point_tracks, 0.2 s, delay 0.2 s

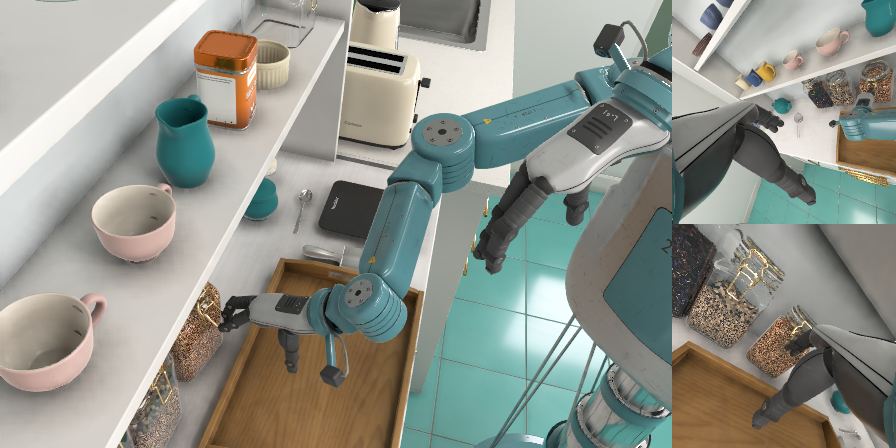R -114 180 888, -34 62 71, -85 -53 6, 96, tips 15 -12 123, 21 107 124, 4 107 125. L 187 8 566, -9 73 67, 85 -30 44, 96, tips 15 12 123, 21 -106 124, 4 -106 125. Camera 857, 9 -73 -67
0: (280.3, 301.7, 0.802)
1: (291.3, 365.2, 0.885)
2: (225.6, 323.0, 0.891)
3: (0.015, -0.012, 0.123)
4: (0.021, 0.107, 0.124)
5: (0.004, 0.107, 0.125)
10: (579.4, 124.8, 0.485)
11: (574.0, 214.2, 0.591)
12: (487.7, 251.4, 0.540)
13: (0.015, 0.012, 0.123)
14: (0.021, -0.106, 0.124)
15: (0.004, -0.106, 0.125)

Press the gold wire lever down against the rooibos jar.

0: (273.9, 307.9, 0.819)
1: (286.5, 369.0, 0.902)
2: (221.4, 328.7, 0.908)
4: (0.021, 0.106, 0.124)
5: (0.004, 0.106, 0.125)
10: (576.5, 124.7, 0.486)
11: (571.9, 214.0, 0.592)
12: (485.4, 251.3, 0.541)
